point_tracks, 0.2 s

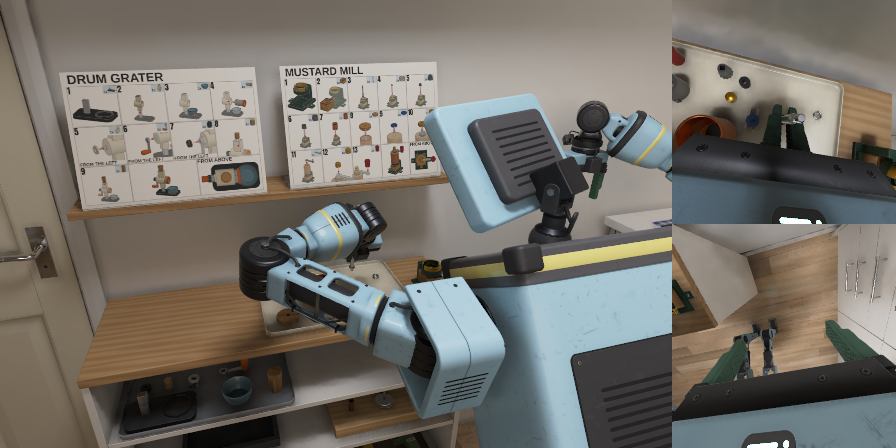R 631 -73 1145, 1 92 40, 97 -11 23, 110. L 45 92 1212, -16 48 86, 97 -11 24, 8. Base. Camera 674, -1 -92 -40
0: (583.7, 150.7, 1.097)
1: (552.8, 197.7, 1.130)
2: (594.0, 192.9, 1.160)
10: (359.7, 236.7, 1.108)
11: (355.7, 255.4, 1.215)
12: (346.1, 256.7, 1.208)
base: (0.000, 0.000, 0.000)

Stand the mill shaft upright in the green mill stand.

0: (583.6, 150.7, 1.097)
1: (552.8, 197.7, 1.130)
2: (593.9, 192.9, 1.160)
10: (381.5, 230.9, 1.092)
11: (373.9, 249.0, 1.200)
12: (366.9, 249.9, 1.195)
